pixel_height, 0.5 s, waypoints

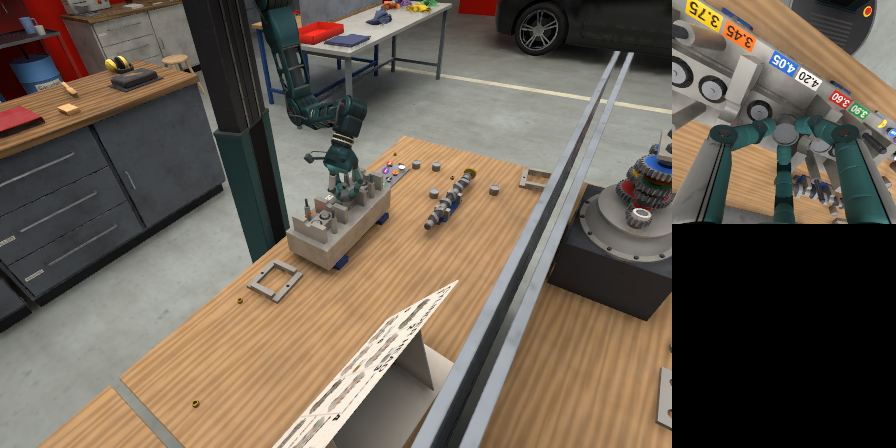R -16 645 909, 3 100 3, 59 -4 81, 28, tips 0 -20 153, 20 11 152, -20 12 152. Base. Camera 799, -4 65 76, 100 6 0

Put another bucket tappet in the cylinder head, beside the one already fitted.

R342191154500500500509t500495500i504503500m496503500 B500500500
